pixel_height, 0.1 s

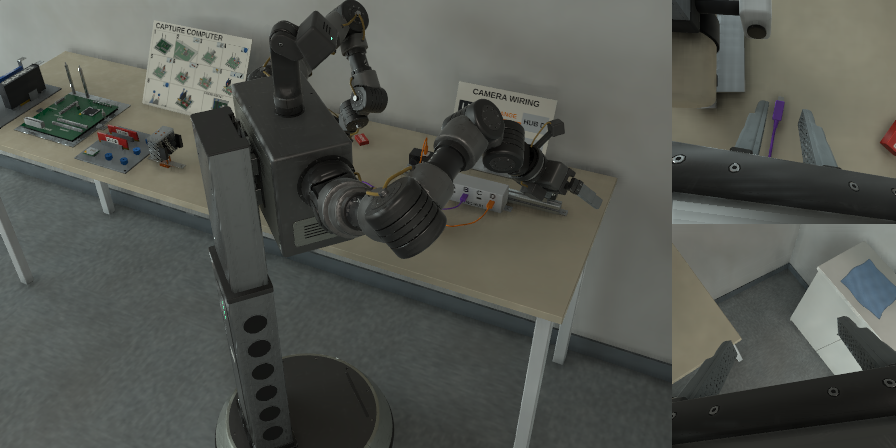R 412 886 1154, 71 69 17, 53 -35 -77, 110. L -86 1300 1972, -43 83 36, 65 0 76, 34. Base. Camera 1366, -3 63 78, 100 4 0

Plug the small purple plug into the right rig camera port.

R569195480 L326151063500500500500 B500500500
